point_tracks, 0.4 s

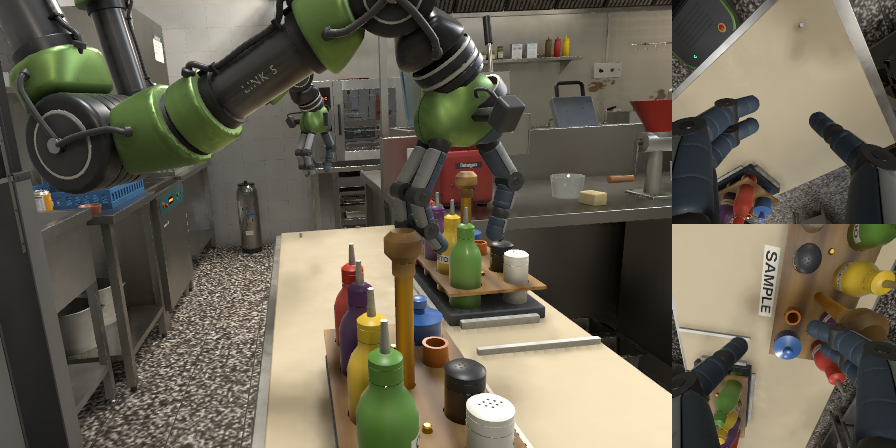R 123 8 474, 4 98 21, -94 11 -33, 62, tips 0 -43 145, 12 29 146, -12 42 146. L -42 -137 1165, 5 97 23, 59 -21 78, 47, tips 0 33 146, 12 -31 147, -12 -31 146. Base. Camera 1238, -5 -97 -23
0: (459.7, 107.4, 0.448)
1: (492.1, 226.3, 0.488)
2: (422.1, 236.1, 0.461)
3: (0.000, -0.043, 0.145)
4: (0.012, 0.029, 0.146)
5: (-0.012, 0.042, 0.146)
10: (314.7, 117.1, 1.137)
11: (326.0, 165.6, 1.191)
12: (309.0, 168.9, 1.139)
13: (0.000, 0.033, 0.146)
14: (0.012, -0.031, 0.147)
15: (-0.012, -0.031, 0.146)
base: (0.000, 0.000, 0.000)

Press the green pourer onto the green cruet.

0: (455.1, 115.8, 0.445)
1: (495.2, 232.9, 0.488)
2: (411.0, 246.8, 0.455)
3: (0.000, -0.044, 0.145)
4: (0.012, 0.061, 0.145)
5: (-0.012, 0.044, 0.146)
10: (314.5, 116.7, 1.136)
11: (325.8, 165.3, 1.189)
12: (308.8, 168.6, 1.137)
13: (0.000, 0.032, 0.145)
